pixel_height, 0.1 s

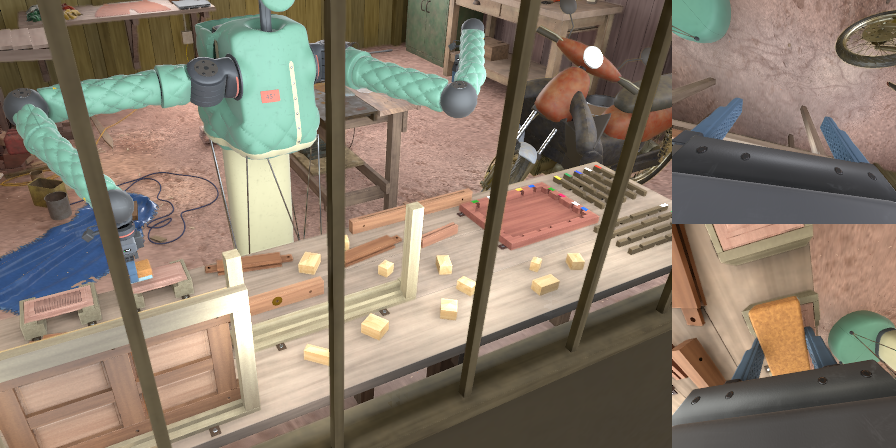R -565 949 1256, 1 100 0, -44 0 90, 54. L 516 753 2231, 0 100 0, 86 0 51, 110. Base. Camera 1038, 0 54 84, 100 0 0

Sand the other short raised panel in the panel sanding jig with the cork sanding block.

R111276089500500500490 L465083285500500500500 B500500500
